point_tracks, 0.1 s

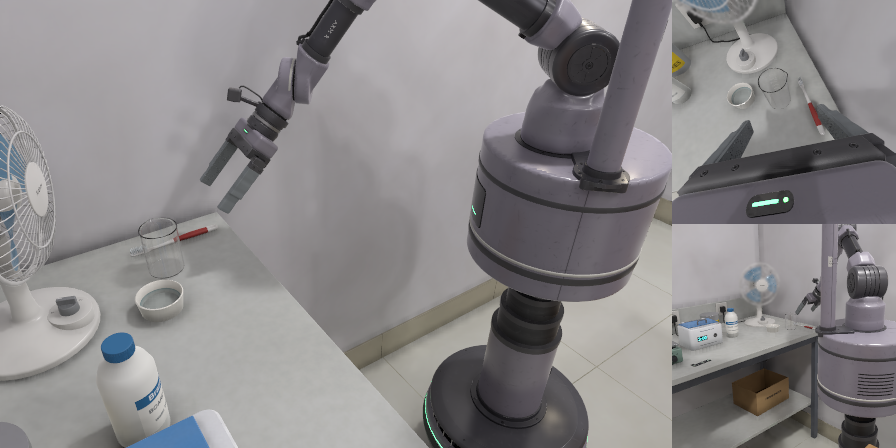R -232 -63 1023, -60 79 13, -46 -48 75, 110. Camera 1433, -1 -84 -54
0: (251.8, 140.6, 1.007)
1: (226.1, 205.6, 0.974)
2: (206.4, 176.6, 1.071)

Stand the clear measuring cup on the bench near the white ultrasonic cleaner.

0: (241.5, 139.6, 1.002)
1: (217.3, 205.2, 0.966)
2: (195.1, 177.0, 1.061)
